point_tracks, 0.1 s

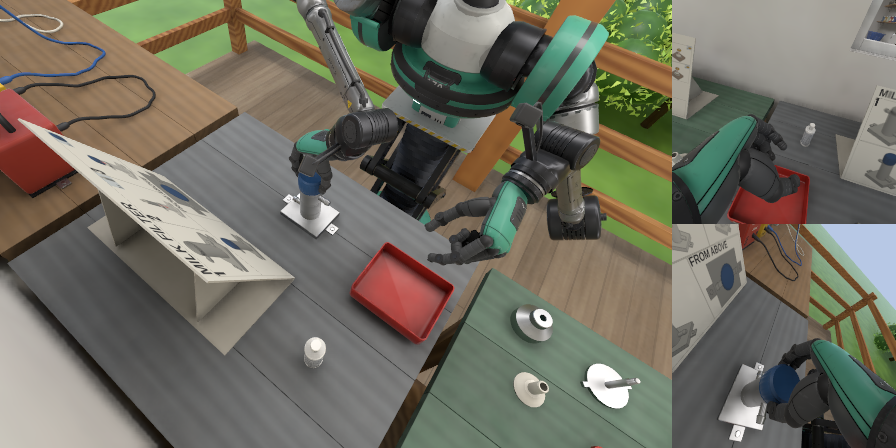R -49 -92 654, -8 54 84, -69 -64 34, 48, tips 16 16 124, 24 79 125, 6 78 125, -10 40 64, -21 39 58. L 154 27 496, -76 30 58, 9 -83 54, 25, tips 15 -19 124, 16 -74 125, 6 -43 74, -10 -41 66, -22 -39 60. Base. Camera 1480, 9 -54 -83
0: (312.3, 132.6, 0.553)
1: (322.3, 187.9, 0.642)
2: (300.4, 168.3, 0.665)
3: (0.016, 0.016, 0.124)
4: (0.024, 0.079, 0.125)
5: (0.006, 0.078, 0.125)
6: (-0.010, 0.040, 0.064)
7: (-0.021, 0.039, 0.058)
10: (518.0, 216.4, 0.427)
11: (432.7, 228.2, 0.508)
12: (435.0, 253.0, 0.484)
13: (0.015, -0.019, 0.124)
14: (0.016, -0.074, 0.125)
15: (0.006, -0.043, 0.074)
16: (-0.010, -0.041, 0.066)
17: (-0.022, -0.039, 0.060)
base: (0.000, 0.000, 0.000)

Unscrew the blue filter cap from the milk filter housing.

0: (311.7, 132.3, 0.552)
1: (321.1, 183.9, 0.646)
2: (300.9, 171.5, 0.660)
3: (0.018, 0.055, 0.112)
4: (0.022, 0.058, 0.121)
5: (0.006, 0.058, 0.119)
6: (-0.010, 0.040, 0.061)
7: (-0.021, 0.039, 0.055)
10: (518.0, 216.0, 0.427)
11: (432.7, 227.8, 0.508)
12: (435.1, 252.8, 0.484)
14: (0.015, -0.074, 0.125)
15: (0.006, -0.044, 0.074)
17: (-0.021, -0.039, 0.059)
